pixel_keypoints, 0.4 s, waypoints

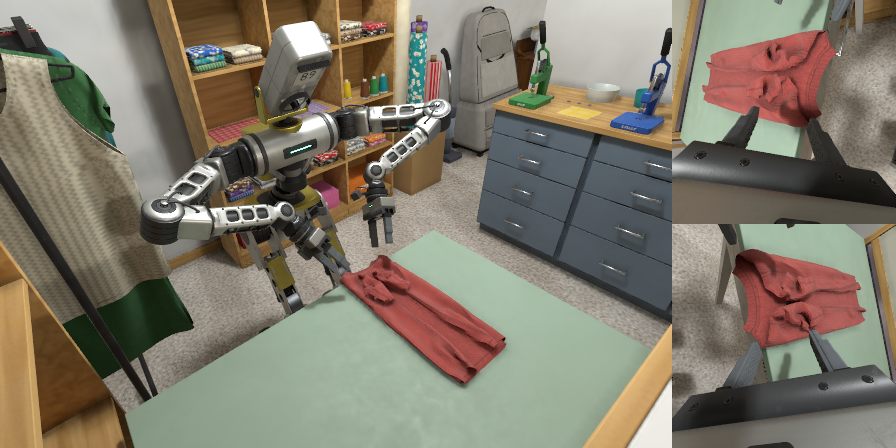R 7 114 1023, 73 66 19, 42 -21 -88, 68. L 134 51 1097, 8 98 -18, -42 20 88, 67. Base. Camera 1523, -7 -82 -57

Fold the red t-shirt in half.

R475547538500589535514586538 L539496528536557527550552529
